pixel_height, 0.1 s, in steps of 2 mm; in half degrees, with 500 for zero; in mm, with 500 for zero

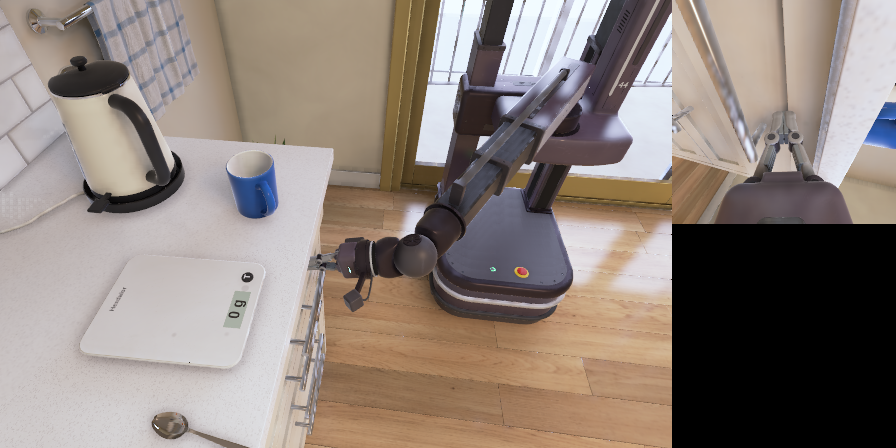R -58 577 469, -96 26 14, -26 -96 5, 0. Camera 1415, -1 71 70, 100 1 0

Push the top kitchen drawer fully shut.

R299262419500500500501
